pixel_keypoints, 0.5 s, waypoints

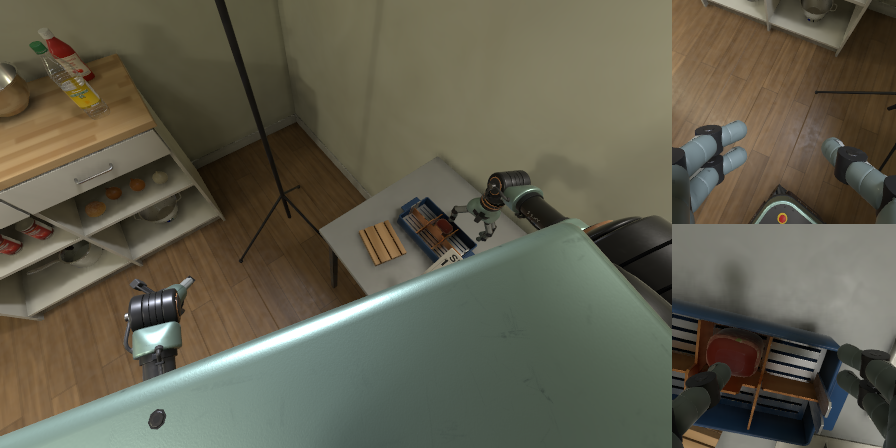R 433 10 871, -1 47 89, 79 54 -28, 85, tips 0 -52 145, 12 50 147, -12 51 146. L -428 195 697, -41 15 90, 57 -73 38, 59, tips 0 39 145, 12 -37 147, -12 -38 147. Base. Camera 877, 0 -46 -89

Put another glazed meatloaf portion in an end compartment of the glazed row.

R698521450653542440690547472t500500500i500501500m500501500 L331616500t500500500i500500500m500500500 B500500500
